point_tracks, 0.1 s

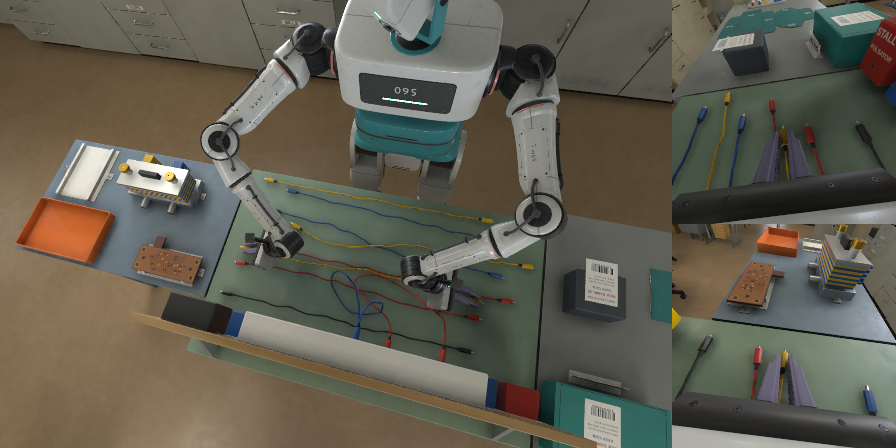R -277 77 1163, -60 10 79, 26 -91 31, 13. L 386 213 1030, 76 38 52, -25 92 -31, 13. Base. Camera 1096, -11 -35 -93
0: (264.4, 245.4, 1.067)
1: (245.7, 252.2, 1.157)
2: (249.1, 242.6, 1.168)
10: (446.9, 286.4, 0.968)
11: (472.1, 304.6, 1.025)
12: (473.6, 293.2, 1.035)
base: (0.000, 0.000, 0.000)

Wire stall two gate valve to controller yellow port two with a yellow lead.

0: (265.7, 242.2, 1.042)
1: (247.2, 249.1, 1.133)
2: (249.1, 243.0, 1.139)
10: (446.0, 281.4, 0.951)
11: (471.2, 299.3, 1.010)
12: (472.4, 292.2, 1.016)
